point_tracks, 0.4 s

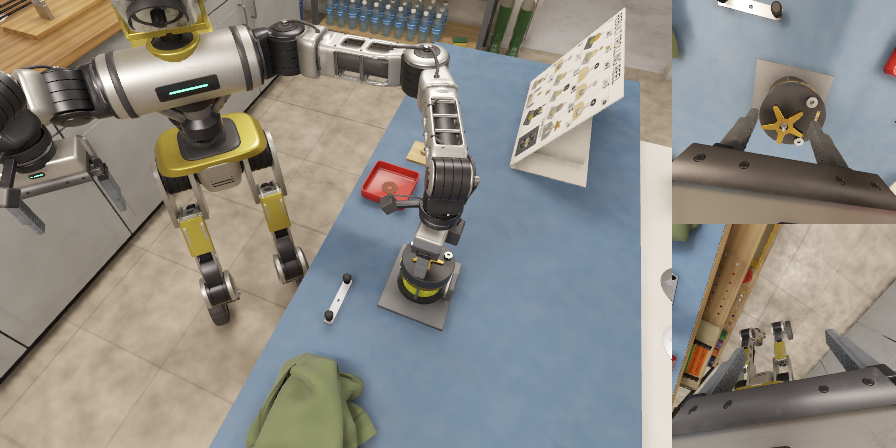R -398 -16 633, 2 61 80, -93 30 -21, 110. L 172 59 772, 2 60 80, 42 -73 54, 70. Base. Camera 793, -2 -61 -79
0: (30.9, 155.4, 0.537)
1: (121.8, 200.3, 0.646)
2: (32.9, 225.1, 0.620)
10: (437.1, 215.1, 0.677)
11: (432.7, 236.6, 0.797)
12: (418.4, 273.1, 0.748)
base: (0.000, 0.000, 0.000)

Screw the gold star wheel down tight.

0: (30.8, 155.0, 0.537)
1: (121.8, 200.0, 0.646)
2: (32.9, 224.8, 0.619)
10: (437.8, 216.8, 0.676)
11: (413.4, 238.7, 0.796)
12: (440.1, 274.6, 0.746)
